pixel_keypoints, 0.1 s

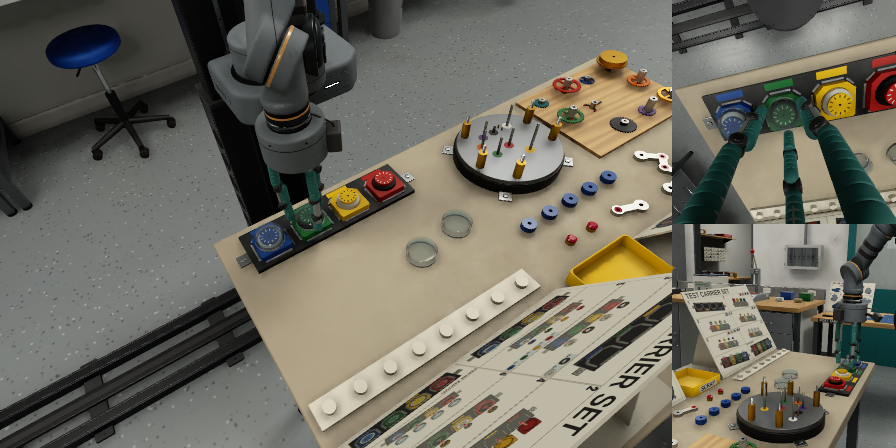R -49 -22 766, 9 63 77, 48 -70 52, 50. Base. Camera 616, -8 -63 -77

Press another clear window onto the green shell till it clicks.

R462411509463503512480467505 B500500500
